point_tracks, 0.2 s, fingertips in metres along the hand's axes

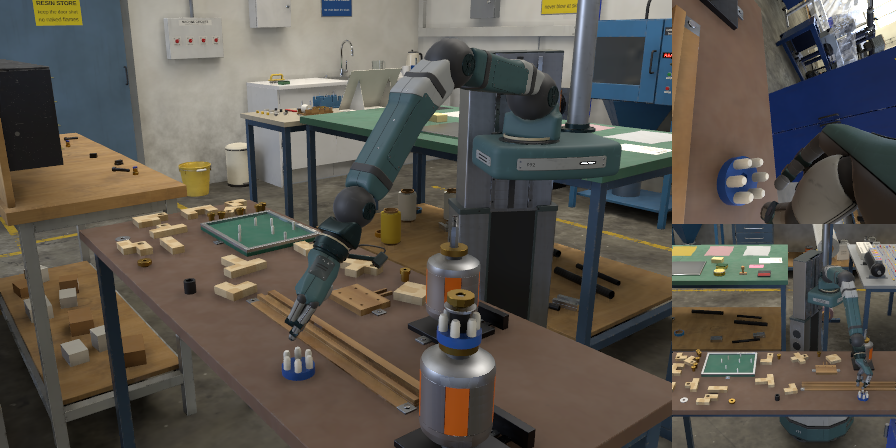R -67 183 1099, -39 84 38, -29 28 -92, 7, tips 15 31 124, 15 63 126, 6 43 73. Base. Camera 569, -2 -96 -29
0: (322.8, 272.1, 1.054)
1: (299.1, 325.0, 1.112)
2: (293.7, 331.6, 1.087)
3 thumb: (0.015, 0.031, 0.124)
4 index: (0.015, 0.063, 0.126)
5 middle: (0.006, 0.043, 0.073)
base: (0.000, 0.000, 0.000)

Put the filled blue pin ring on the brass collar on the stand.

0: (322.8, 270.8, 1.054)
1: (299.3, 323.8, 1.112)
2: (293.9, 330.5, 1.087)
4 index: (0.015, 0.063, 0.125)
5 middle: (0.006, 0.044, 0.074)
